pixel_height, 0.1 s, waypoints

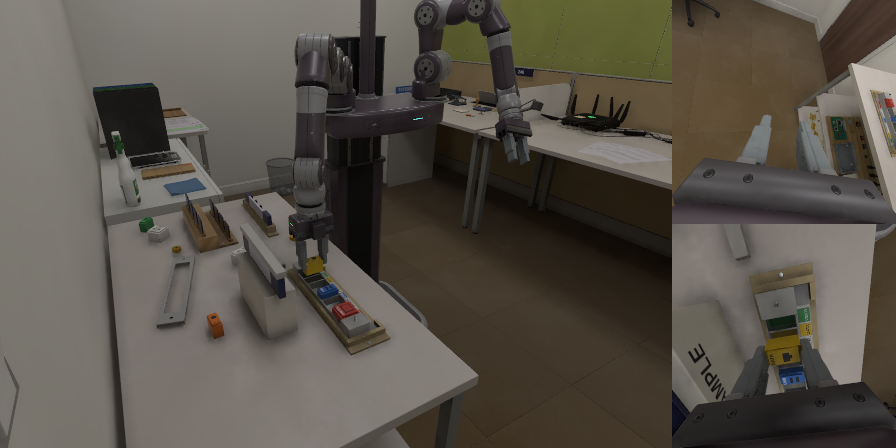R -65 523 852, 0 100 -2, 88 1 47, 44. L 536 377 1171, 1 71 -71, -93 -24 -26, 35. Base. Camera 606, -1 45 89, 100 2 0

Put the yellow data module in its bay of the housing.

R312265065500500501490 L517158229 B500500501
